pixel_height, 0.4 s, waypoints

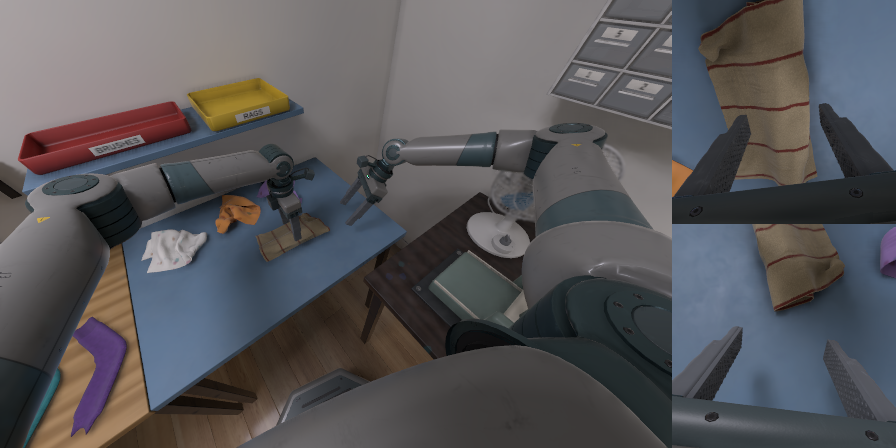R 39 570 546, -52 85 -9, -17 -1 98, 90. L -149 582 479, 0 100 0, 56 0 -83, 76. Base. Head -23 49. Camera 649, 0 76 65, 100 0 0

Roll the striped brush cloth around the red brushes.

R346210079 L292231046 B500500500
